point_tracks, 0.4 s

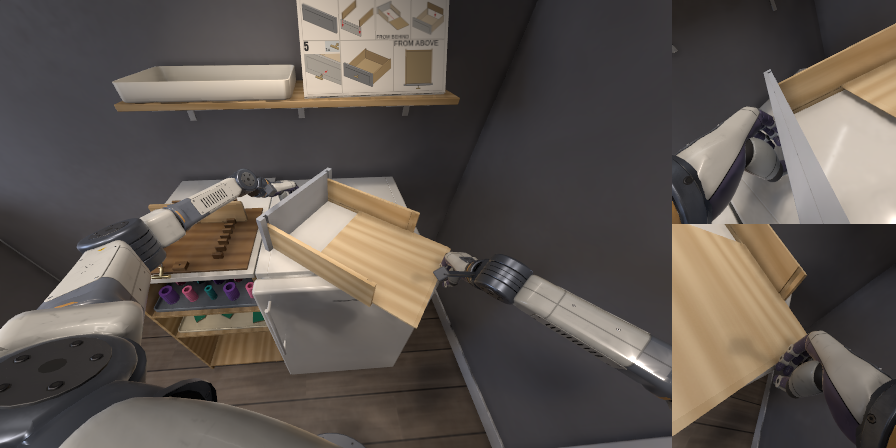R 308 159 645, 0 68 73, 8 -73 68, 5, tips 15 37 125, 21 57 125, 4 57 125, -13 58 122, -27 60 109. L -141 -67 841, 35 65 67, -55 73 -41, 26, tips 15 -26 124, 21 -67 125, 4 -68 125, -13 -68 122, -27 -70 109. Base. Head 22 43. Camera 574, 0 -73 -68
0: (461.2, 254.5, 0.558)
1: (445.4, 283.4, 0.637)
2: (443.2, 275.4, 0.654)
3: (0.015, 0.037, 0.125)
4: (0.021, 0.057, 0.125)
5: (0.004, 0.057, 0.125)
6: (-0.013, 0.058, 0.122)
7: (-0.027, 0.060, 0.109)
10: (279.7, 179.4, 0.760)
11: (292.7, 209.3, 0.831)
12: (300.4, 200.5, 0.850)
13: (0.015, -0.026, 0.124)
14: (0.021, -0.067, 0.125)
15: (0.004, -0.068, 0.125)
16: (-0.013, -0.068, 0.122)
17: (-0.027, -0.070, 0.109)
base: (0.000, 0.000, 0.000)
head: (0.382, 0.749)

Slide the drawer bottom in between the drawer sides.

0: (440.8, 245.6, 0.578)
1: (427.8, 274.8, 0.656)
2: (426.0, 266.8, 0.674)
3: (0.015, 0.036, 0.125)
4: (0.021, 0.059, 0.126)
10: (279.8, 179.5, 0.760)
11: (292.7, 209.4, 0.831)
12: (300.6, 200.5, 0.850)
